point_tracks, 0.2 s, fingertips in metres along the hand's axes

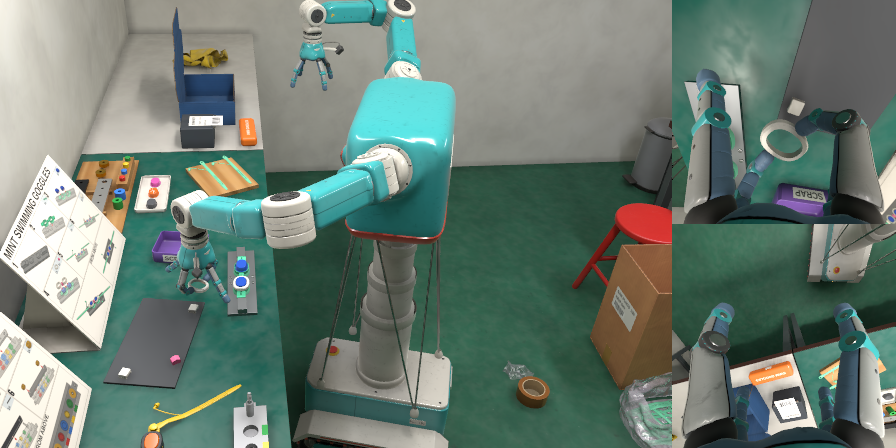R -78 -466 2117, -3 83 55, -82 30 -50, 126, tips 0 -73 123, 72 0 123, 0 72 123, -72 0 123. L -320 147 1527, -5 84 54, -54 44 -72, 35, tips 0 24 111, 85 0 118, 0 -24 110, -94 0 110. Base. Camera 1043, 4 -83 -55
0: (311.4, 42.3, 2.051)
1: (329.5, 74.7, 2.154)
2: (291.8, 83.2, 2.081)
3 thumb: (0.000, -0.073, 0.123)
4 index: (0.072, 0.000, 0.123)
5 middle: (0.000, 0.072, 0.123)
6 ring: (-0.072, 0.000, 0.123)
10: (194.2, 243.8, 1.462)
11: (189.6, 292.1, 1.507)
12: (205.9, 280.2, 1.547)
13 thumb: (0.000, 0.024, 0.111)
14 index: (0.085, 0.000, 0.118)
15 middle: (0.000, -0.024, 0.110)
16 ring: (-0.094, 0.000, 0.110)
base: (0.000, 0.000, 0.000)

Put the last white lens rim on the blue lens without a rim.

0: (311.4, 42.3, 2.051)
1: (329.6, 74.7, 2.154)
2: (291.9, 83.2, 2.081)
10: (205.8, 235.6, 1.491)
11: (201.7, 280.5, 1.545)
12: (216.6, 274.0, 1.568)
13 thumb: (0.000, 0.022, 0.109)
14 index: (0.088, 0.000, 0.116)
15 middle: (0.000, -0.019, 0.108)
16 ring: (-0.096, 0.000, 0.109)
